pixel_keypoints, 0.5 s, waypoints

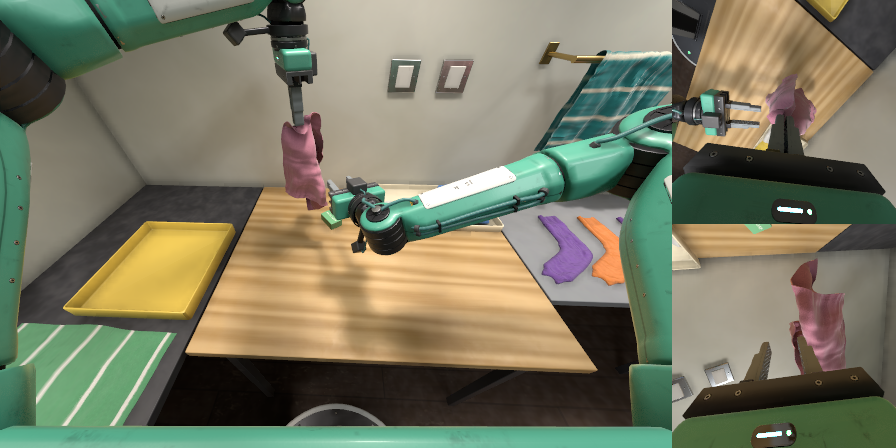R 10 -101 554, -35 -53 77, -93 24 -26, 39. L -82 -227 482, 1 73 69, -36 -64 68, 2. Base. Head 0 43. Camera 1334, 0 -73 -69

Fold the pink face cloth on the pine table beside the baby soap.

R524470505514434504492440502 L453236500460340495463343504 B500500500
